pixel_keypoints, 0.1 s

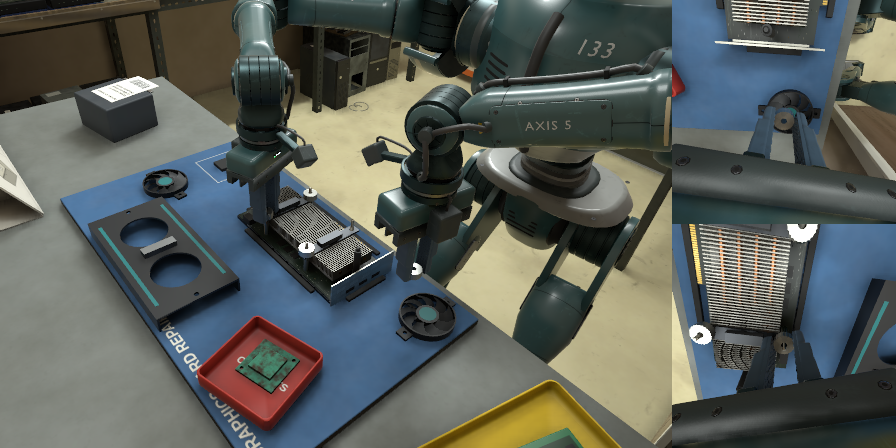R -109 -23 778, -5 78 63, -49 53 -70, 21. L 101 55 653, -4 78 63, 86 -30 42, 21. Base. Camera 544, 5 -78 -63

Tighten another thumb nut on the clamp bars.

R425376501435475489423480515 L591448501583558494570565508 B500500500
